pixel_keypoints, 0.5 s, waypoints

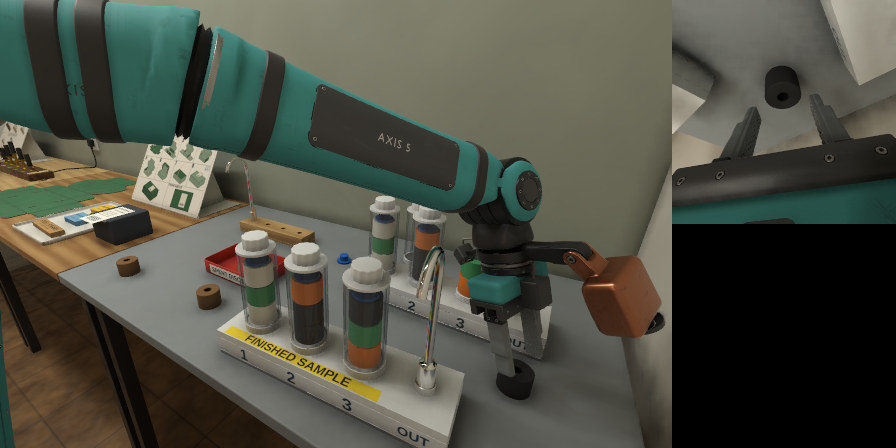R 251 179 454, 19 98 9, 84 -21 50, 58. Camera 396, -1 -93 -37

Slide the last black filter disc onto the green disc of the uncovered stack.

R664597527669728550684710505
